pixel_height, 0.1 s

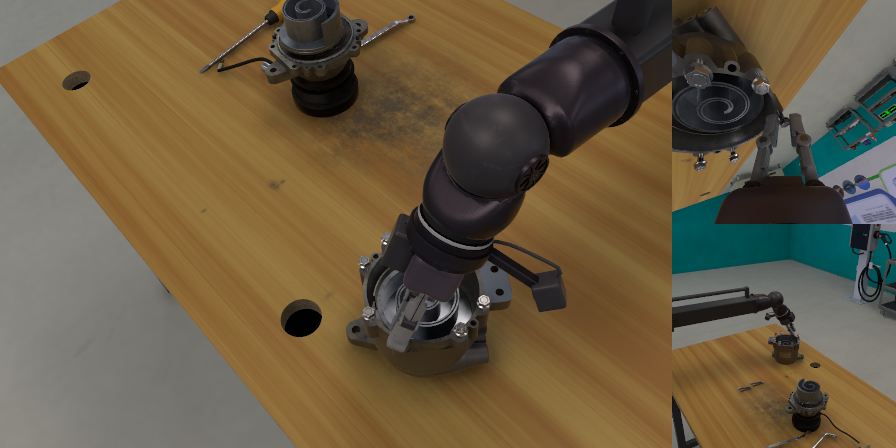R -6 501 239, -40 87 -29, -18 -38 -91, 12. Camera 628, -11 81 58, 99 13 0

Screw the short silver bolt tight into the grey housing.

R400328128481541487497
